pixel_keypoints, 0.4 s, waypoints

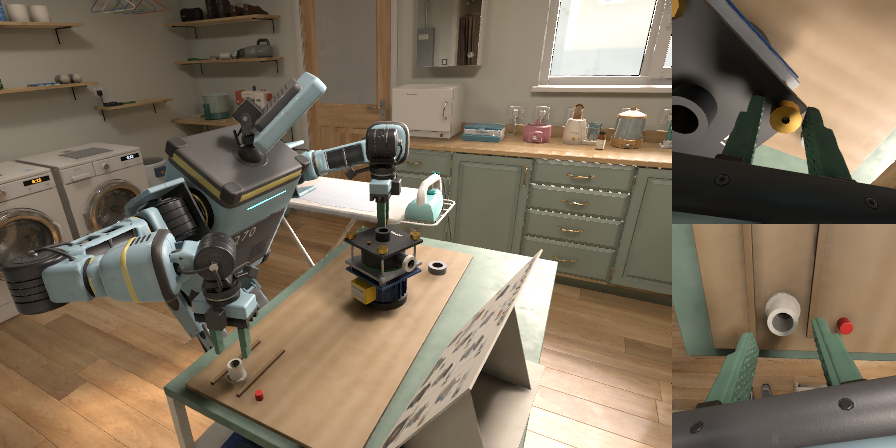R -207 249 826, 5 92 39, 96 6 -26, 48. L 126 -11 1106, 5 91 40, 30 -40 87, 34. Base. Camera 633, -5 -92 -39

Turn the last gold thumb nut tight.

R387607500381680500412686500 L546428500540488497553497502 B500501500
